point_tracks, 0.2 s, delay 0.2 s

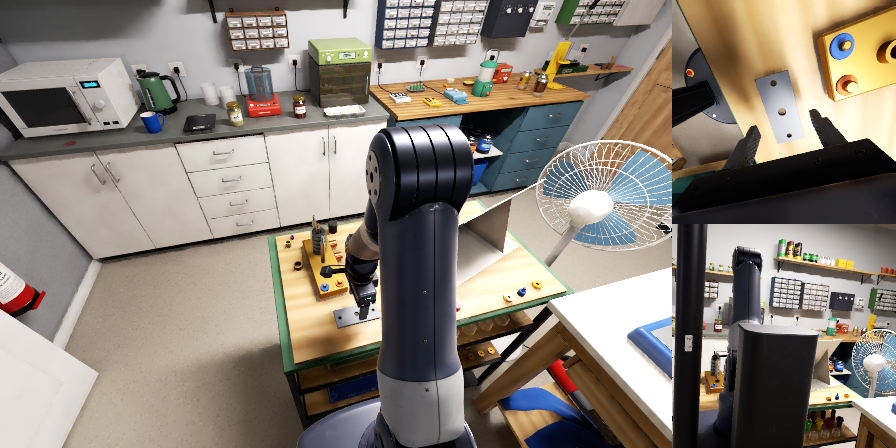R 60 218 776, 0 74 68, -28 -65 71, 72. Base. Camera 759, 0 -73 -68
0: (359.3, 275.4, 0.694)
1: (362.6, 316.6, 0.743)
2: (351.5, 288.2, 0.808)
base: (0.000, 0.000, 0.000)

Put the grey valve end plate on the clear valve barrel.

0: (360.5, 283.5, 0.705)
1: (363.5, 323.8, 0.753)
2: (353.0, 295.0, 0.819)
